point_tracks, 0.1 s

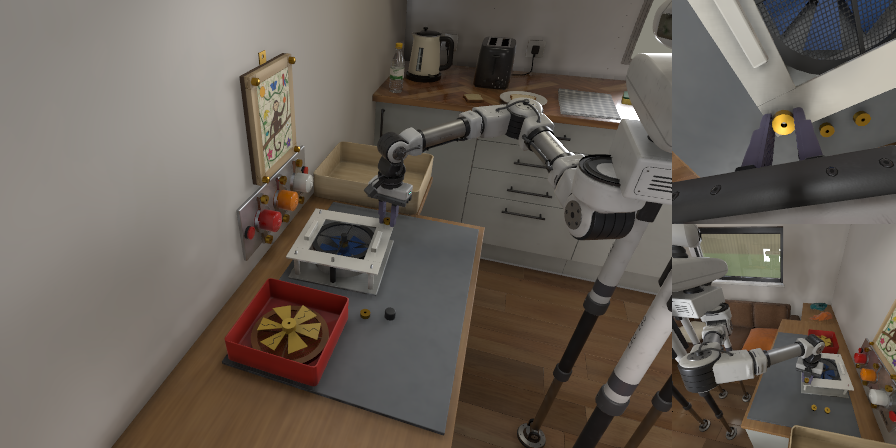R 146 -11 1249, 1 82 58, -86 -29 42, 22. Base. Camera 798, 0 -82 -57
0: (389.5, 182.2, 1.179)
1: (393.6, 221.3, 1.240)
2: (379.9, 217.1, 1.257)
base: (0.000, 0.000, 0.000)

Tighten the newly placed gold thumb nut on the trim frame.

0: (389.4, 182.1, 1.179)
1: (396.4, 222.3, 1.236)
2: (377.1, 216.1, 1.261)
